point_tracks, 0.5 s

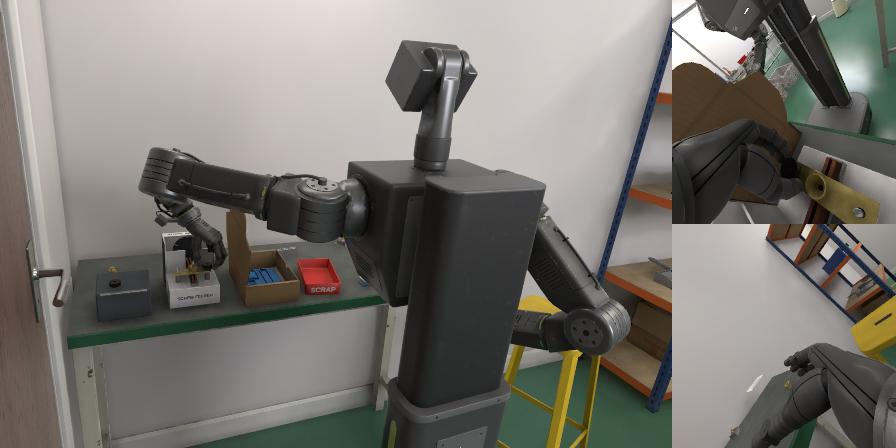R 288 135 1351, -64 -36 68, 77 -20 61, 81, tips 13 -10 103, 18 89 104, 3 90 105, -11 90 102, -24 88 86. L -330 102 1267, -8 94 34, -99 -12 10, 28, tips 13 -19 105, 20 -60 105, 5 -60 106, -8 -34 55, -18 -33 50. Base. Camera 653, 8 -94 -34
0: (476.4, 292.0, 1.269)
1: (428.1, 277.0, 1.320)
2: (451.4, 267.5, 1.381)
3: (0.013, -0.010, 0.103)
4: (0.018, 0.089, 0.104)
5: (0.003, 0.090, 0.105)
6: (-0.011, 0.090, 0.102)
7: (-0.024, 0.088, 0.086)
10: (206.3, 219.0, 1.226)
11: (197.9, 261.5, 1.270)
12: (215.9, 263.9, 1.265)
13: (0.013, -0.019, 0.105)
14: (0.020, -0.060, 0.105)
15: (0.005, -0.060, 0.106)
16: (-0.008, -0.034, 0.055)
17: (-0.018, -0.033, 0.050)
base: (0.000, 0.000, 0.000)

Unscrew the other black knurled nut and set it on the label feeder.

0: (476.3, 292.1, 1.269)
1: (428.0, 277.0, 1.320)
2: (451.3, 267.4, 1.381)
10: (205.5, 219.1, 1.226)
11: (199.2, 262.1, 1.268)
12: (212.9, 263.6, 1.266)
13: (0.013, -0.025, 0.105)
14: (0.020, -0.054, 0.105)
15: (0.005, -0.054, 0.106)
17: (-0.017, -0.033, 0.050)
